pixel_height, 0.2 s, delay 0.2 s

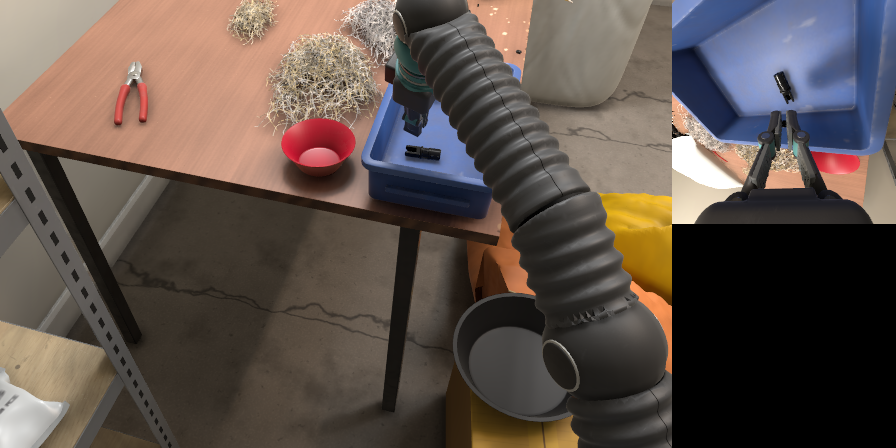R 110 561 697, 5 93 36, -52 33 -78, 6. Camera 649, -1 75 66, 100 1 0

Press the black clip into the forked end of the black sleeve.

R416140047490476460494
